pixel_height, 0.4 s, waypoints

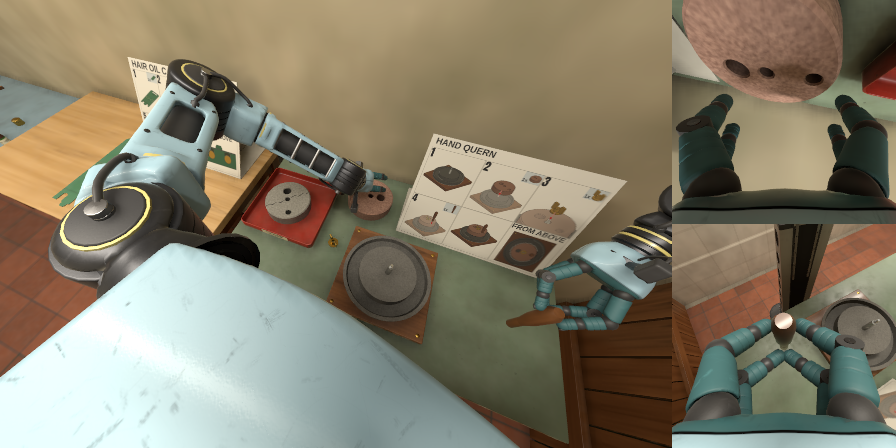R 354 395 66, -59 66 -47, -62 1 78, 20, tips 19 -18 130, 19 18 131, -19 6 127, -19 -6 127. L 92 562 484, 30 76 58, -95 17 27, 106, tips 19 61 131, 19 -61 131, -19 -61 131, -19 61 131. Base. Head 37 60. Camera 646, 0 86 50, 100 0 0

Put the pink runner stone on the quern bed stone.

R550308252500500500485t500511496i501481493m500494497r500506497 L363188048500501500498t500499500i500502501m500502501r500497501 B500500500 E499500
